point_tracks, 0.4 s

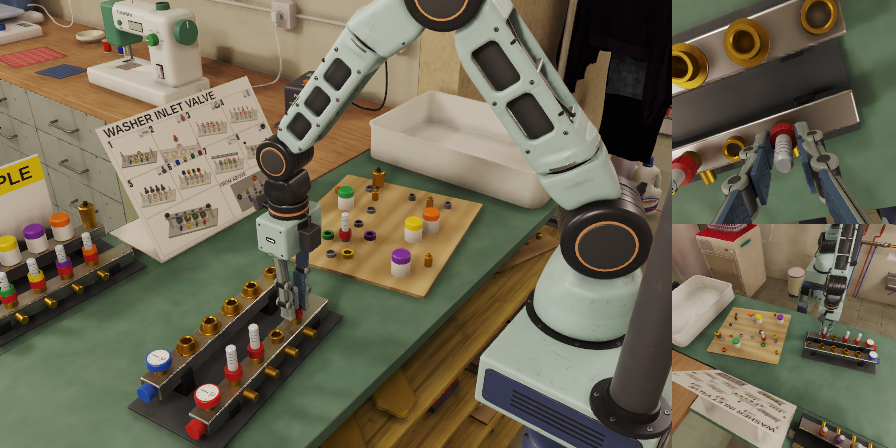R -71 135 1097, 2 86 51, 57 -43 70, 24. Base. Camera 765, -1 -85 -52
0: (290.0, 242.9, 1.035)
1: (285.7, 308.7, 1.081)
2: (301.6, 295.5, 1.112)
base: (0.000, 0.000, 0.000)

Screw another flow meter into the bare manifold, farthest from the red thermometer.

0: (289.0, 243.2, 1.035)
1: (287.4, 302.1, 1.097)
2: (299.1, 301.7, 1.097)
